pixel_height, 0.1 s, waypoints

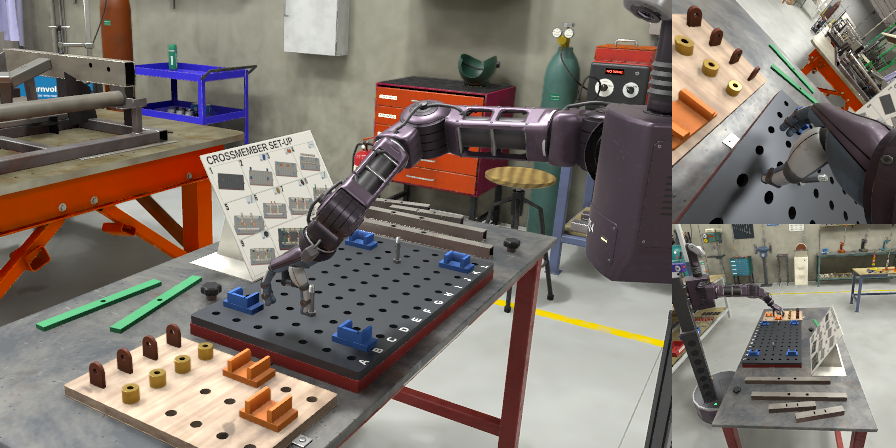R -69 510 1133, 1 100 1, -84 1 53, 58, tips 12 4 105, 20 74 105, 6 74 105, -9 34 55, -19 34 49. Base. Camera 588, 1 31 95, 100 -3 0

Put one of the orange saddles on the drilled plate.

R259319078501498501501t500500500i500500500m500500500r500501499l500500500 B500500500
